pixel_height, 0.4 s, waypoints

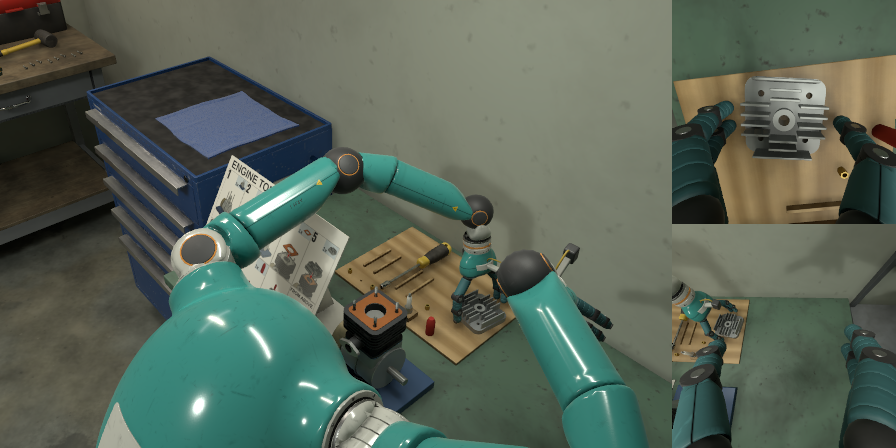R 368 711 728, 49 72 50, 71 0 -70, 126, tips 0 -75 146, 12 74 147, -12 74 147. L 327 979 1005, 14 97 -19, -85 1 -53, 111, tips 0 65 145, 12 -63 147, -12 -63 147. Base. Camera 1017, 0 60 80, 100 0 0

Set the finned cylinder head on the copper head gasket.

R558306306499500501500t500500500i500500500m500500500 L479304039500499500486t500493501i500508500m500508500 B500500500
